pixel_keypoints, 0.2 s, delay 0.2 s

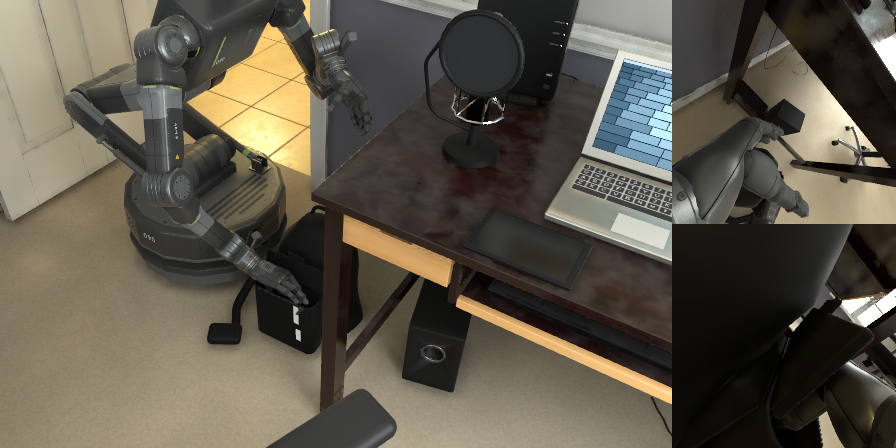R -138 216 1828, 30 87 38, 88 -9 -48, 44, tips 15 6 124, 15 86 125, 6 45 62, -16 127 108, -36 113 92. L 35 -275 1680, -18 88 -44, -81 -38 -44, 96, tips 15 12 123, 21 -106 124, 4 -106 125, -13 -107 122, -28 -104 102. Camera 1506, 2 -77 -64

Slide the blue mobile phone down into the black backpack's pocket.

R437565507444618505458618509t501515499i501486499m500500500r500499500l500500500 L519288500
